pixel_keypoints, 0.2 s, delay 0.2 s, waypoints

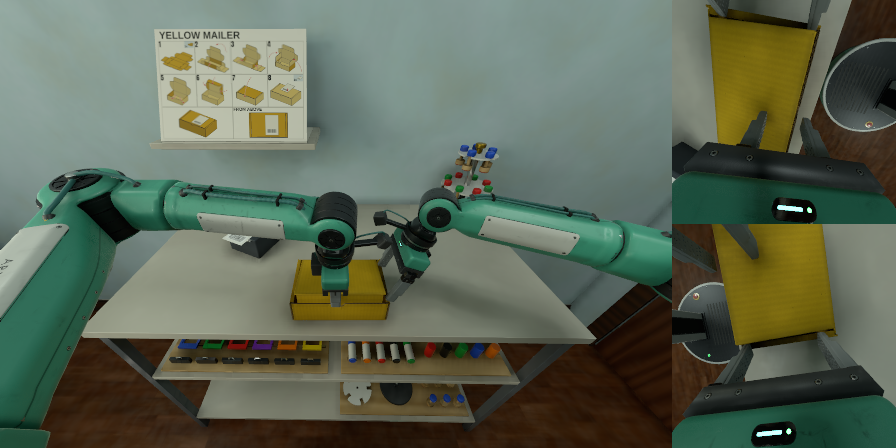R 125 132 544, -35 77 54, -1 -58 82, 96. L -1 145 496, 1 72 69, 1 69 -72, 50. Base. Head 0 35. Camera 1299, 0 -82 -57

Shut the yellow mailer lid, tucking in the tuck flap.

R576529509555613502546555512 L498552536499628505499592506 B500500500 E499500
